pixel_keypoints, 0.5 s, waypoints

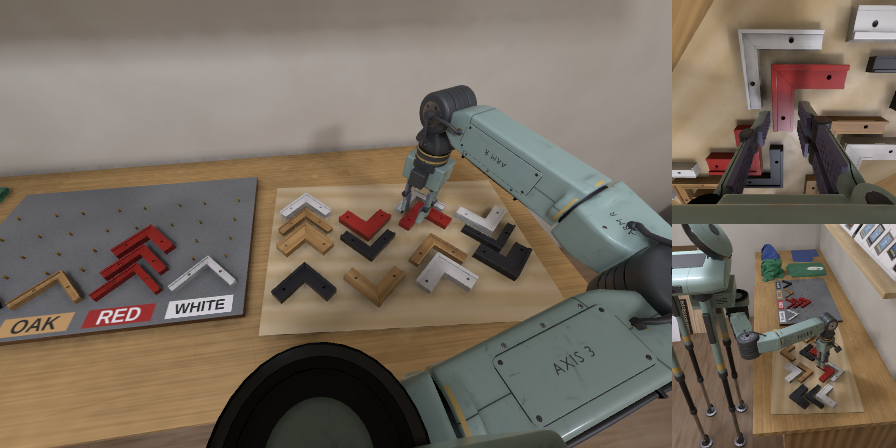R 190 -38 645, 0 65 76, 75 51 -43, 35. Base. Head -8 50. Camera 524, 0 -64 -77

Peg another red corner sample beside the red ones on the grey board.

R586429533564477528583494529 E500500
